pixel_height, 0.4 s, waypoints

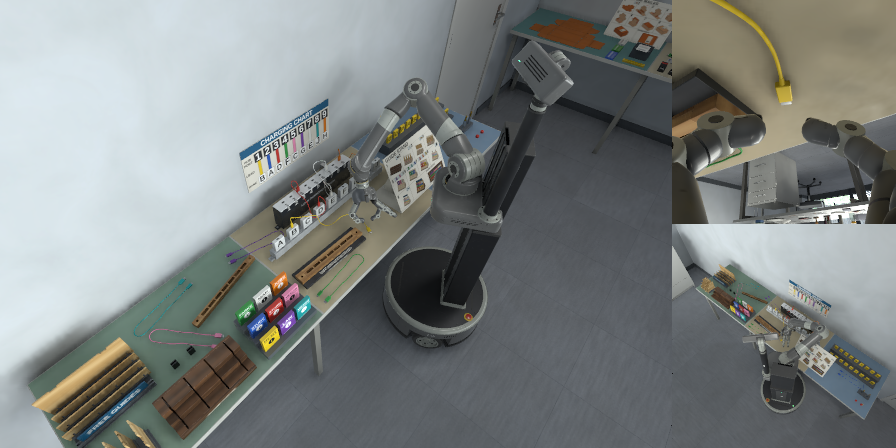R 148 1385 1191, 17 90 -40, 97 -8 23, 29, tips 0 -27 158, 30 122 159, 0 25 160, -30 125 157. Base. Camera 1442, 0 76 65, 100 0 0

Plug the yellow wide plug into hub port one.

R367222039500503498501t500500500i500503497m500500500r500500500 B500500500
